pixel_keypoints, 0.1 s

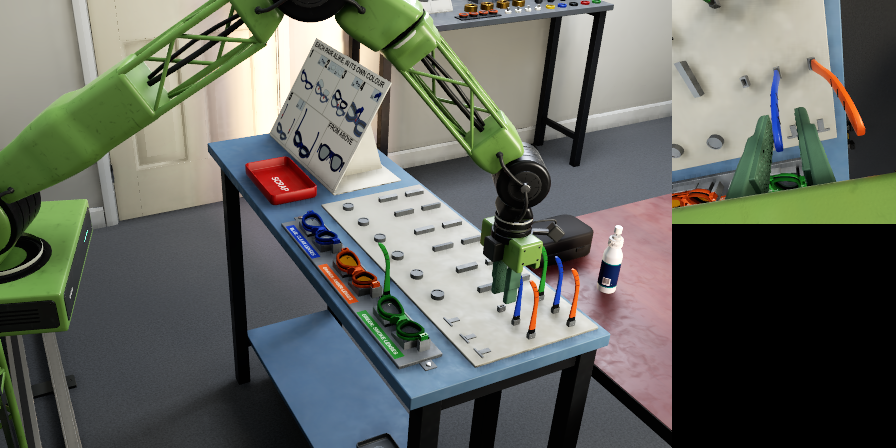R 299 132 1379, -1 88 48, 42 44 -80, 24. Base. Camera 1705, 1 -87 -49

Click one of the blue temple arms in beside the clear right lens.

R675522501 B500500500
